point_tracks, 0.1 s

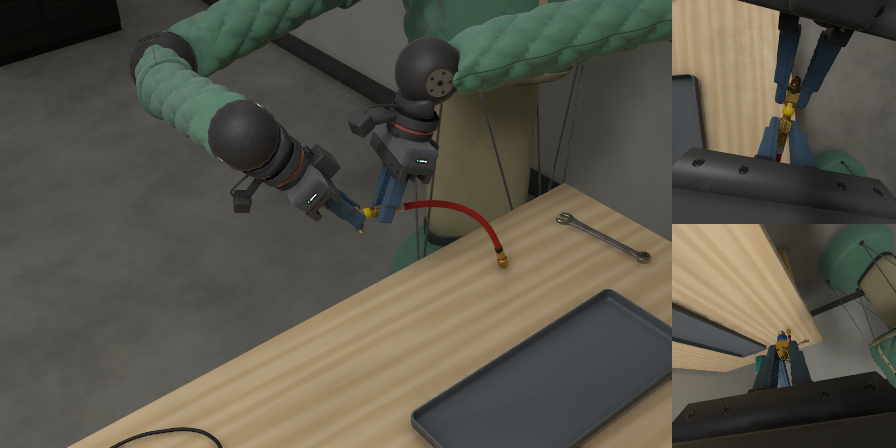R 23 -16 1134, 66 45 60, -31 -56 77, 15. L 66 -20 1148, -26 85 45, -31 -52 80, 15. Camera 1663, -5 -80 -60
0: (291.8, 169.3, 1.062)
1: (355.7, 218.7, 1.120)
2: (347.4, 204.7, 1.148)
10: (407.4, 132.0, 1.094)
11: (377.6, 202.6, 1.162)
12: (386.5, 215.2, 1.134)

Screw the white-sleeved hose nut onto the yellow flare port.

0: (292.3, 169.1, 1.063)
1: (354.1, 215.9, 1.127)
2: (349.5, 208.0, 1.142)
10: (396.7, 123.2, 1.125)
11: (379.3, 206.0, 1.157)
12: (383.9, 209.1, 1.139)
